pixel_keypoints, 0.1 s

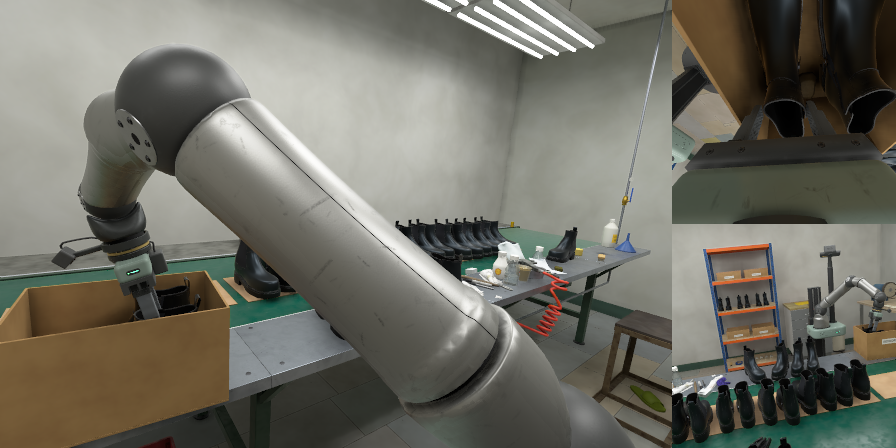R -320 164 600, 17 94 29, -48 -18 86, 62. Base. Camera 451, 6 -98 -17

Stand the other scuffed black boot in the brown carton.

R295498478 B500500500
